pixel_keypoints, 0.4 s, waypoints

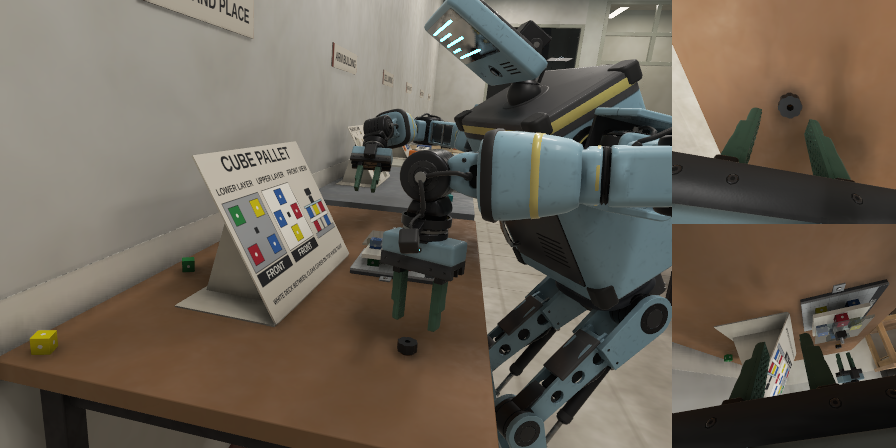R 79 -102 1289, -22 85 -48, 96 11 -24, 34. L 118 135 698, -6 97 22, -79 -18 58, 48. Base. Camera 352, 5 -97 -24

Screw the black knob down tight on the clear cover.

R536392500 L578557517551660516590682517 B500500500
